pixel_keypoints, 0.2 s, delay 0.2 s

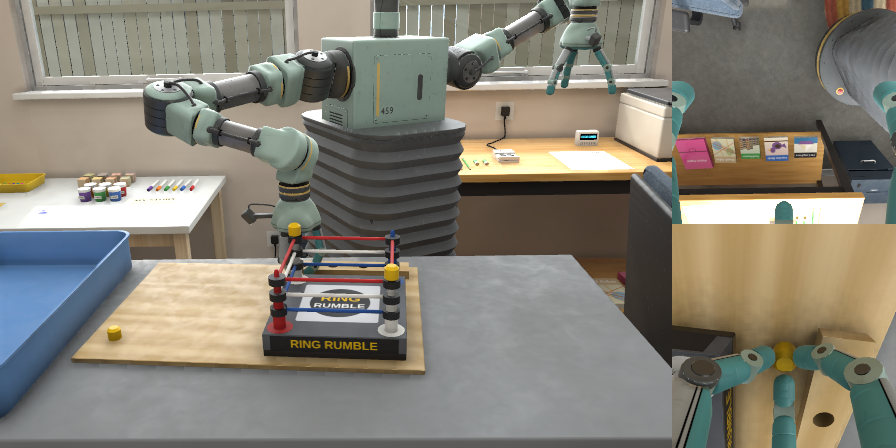R -74 90 1191, 2 94 34, 47 -31 82, 18, tips 0 -17 147, 15 9 147, -15 9 147. L 580 -332 1461, 2 94 34, -88 17 -43, 142, tips 0 82 147, 71 -41 147, -71 -41 147. Base. Camera 528, -2 -94 -34

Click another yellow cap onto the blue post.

R454484499453574501462565497t500500500i500500500m500500500 L743217500 B500500500
